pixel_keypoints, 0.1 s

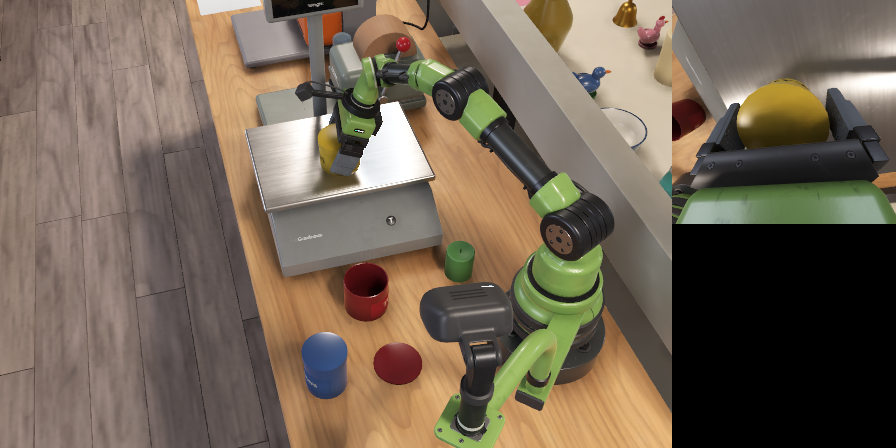R 6 -138 1429, -34 66 66, -9 -73 68, 94. Camera 1093, -3 -68 -73

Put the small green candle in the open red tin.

R527311499
